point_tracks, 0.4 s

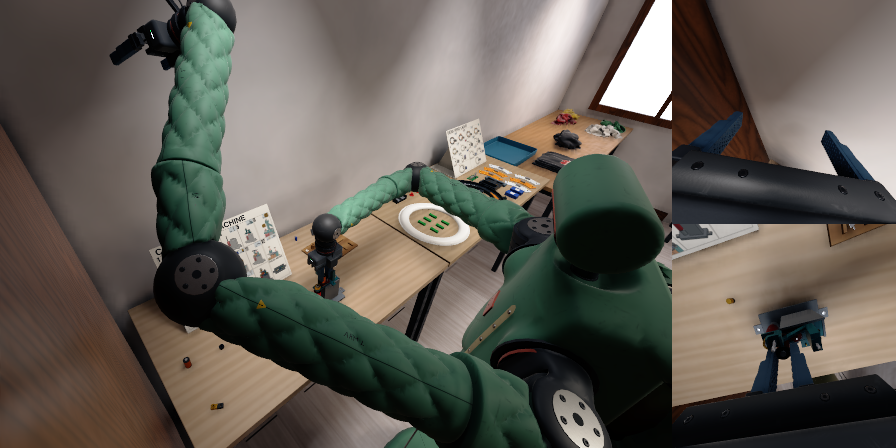R -40 177 1089, -6 79 60, 75 -36 55, 18. L -416 -352 692, -88 18 44, 36 -33 87, 110. Base. Camera 950, 6 -80 -60
0: (324.6, 248.7, 1.017)
1: (318.8, 277.4, 1.079)
2: (327.4, 272.5, 1.100)
10: (179.7, 35.8, 0.639)
11: (167.4, 63.3, 0.748)
12: (113.7, 56.6, 0.635)
base: (0.000, 0.000, 0.000)

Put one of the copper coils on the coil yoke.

0: (324.2, 250.6, 1.022)
1: (318.9, 278.9, 1.085)
2: (326.6, 274.4, 1.104)
10: (179.7, 35.7, 0.639)
11: (167.4, 63.3, 0.748)
12: (113.7, 56.7, 0.635)
